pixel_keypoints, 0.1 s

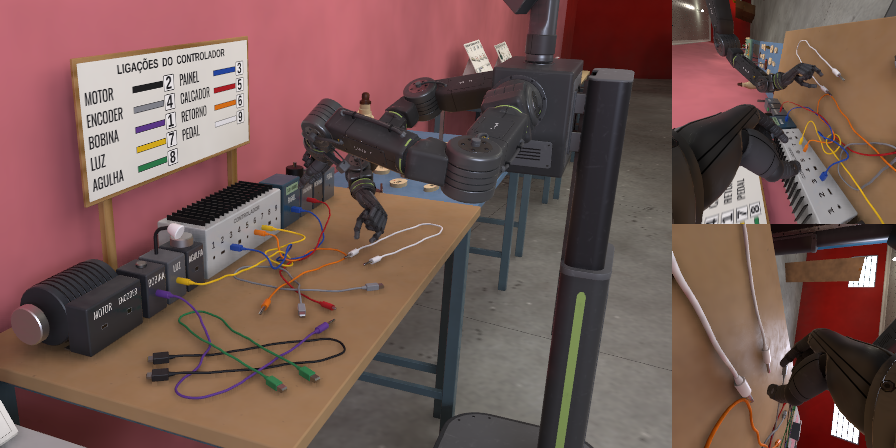R 71 32 1741, -40 85 -33, 83 19 -52, 17, tips 12 19 104, 12 61 106, 5 36 62, -8 34 55, -18 33 49. L -60 -88 1498, -53 68 51, -46 28 -84, 18, tips 12 -18 104, 13 -60 106, 6 -37 62, -8 -34 55, -18 -33 50. Base. Camera 652, 2 -94 -33

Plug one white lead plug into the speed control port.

R560459486535520486546523488t500499500i500500500m500500500r500500500l500500499 L501373500467438502474434498t500500500i500500500m500500500r500500499l500500500 B500500500
